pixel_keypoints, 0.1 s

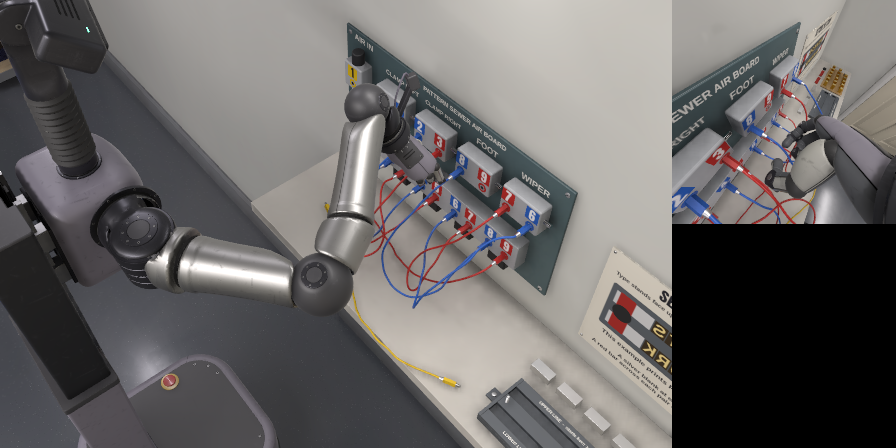R 157 -100 1320, 22 10 97, 63 75 -22, 10, tips 14 24 90, 14 56 92, 5 37 61, -8 34 55. Base. Camera 1269, -4 -63 -77

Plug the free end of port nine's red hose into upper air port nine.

R561374504561388504572400506t500500500i500500500m500500500r500500501 B500500500
